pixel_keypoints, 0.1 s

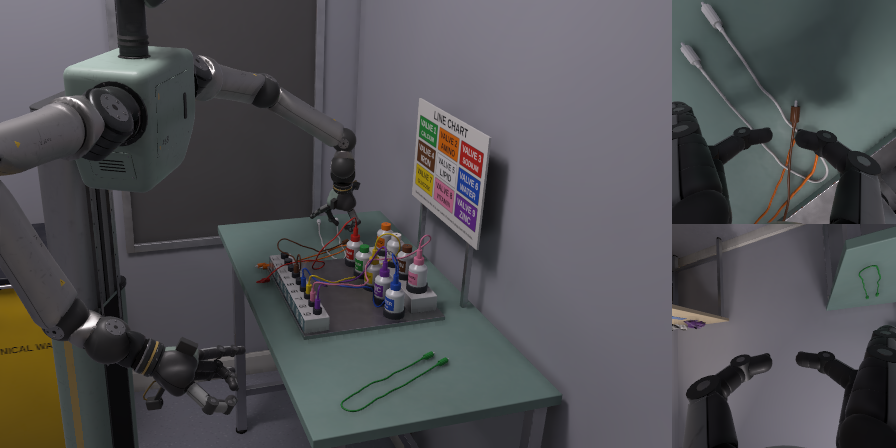R -169 292 1271, 87 44 24, -7 -38 92, 24, tips 0 -22 129, 23 99 132, 0 20 131, -23 102 129. L 18 10 2398, -2 81 59, 80 37 -48, 23, tips 0 21 129, 23 -101 131, 0 -20 131, -23 -103 129. Base. Camera 993, 3 -92 -39

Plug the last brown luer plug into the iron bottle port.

R337712500400764502401743498t500500500i500504496m500500500r500499500 L508468505512517506503512504t500500500i500497497m500500500r500499499 B500500500
